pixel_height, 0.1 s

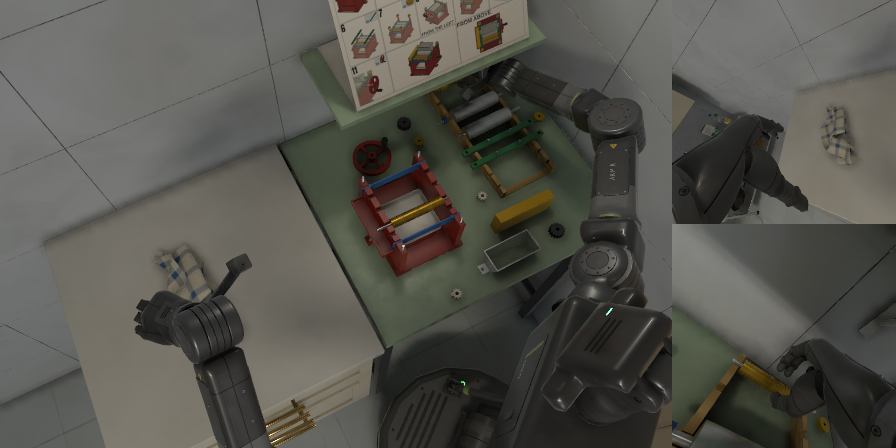R 275 1272 1005, -15 95 26, -46 -30 84, 31, tips 15 24 124, 24 70 125, 6 70 125, -10 40 66, -22 39 59. L -275 942 255, 0 100 0, 89 0 -45, 96, tips 15 12 123, 21 -106 124, 4 -106 125, -13 -107 122, -28 -104 102. Base. Camera 1329, -3 91 42, 100 3 0

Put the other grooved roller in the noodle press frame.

R456074057500500500501t500500500m500500500r500500499l500500500 L186323387500500500500 B500500500
